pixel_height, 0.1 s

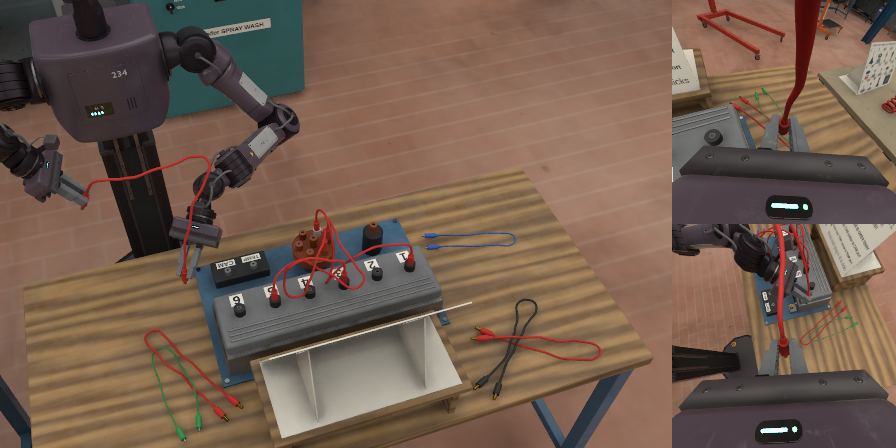R -541 1155 1071, 58 81 8, 14 0 -99, 14. L -338 1352 1014, -23 53 -82, -97 -12 20, 14. Base. Camera 1590, 1 76 65, 100 -1 0

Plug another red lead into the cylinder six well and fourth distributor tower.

R087199427500499499487 L198259285503496499487 B500500500
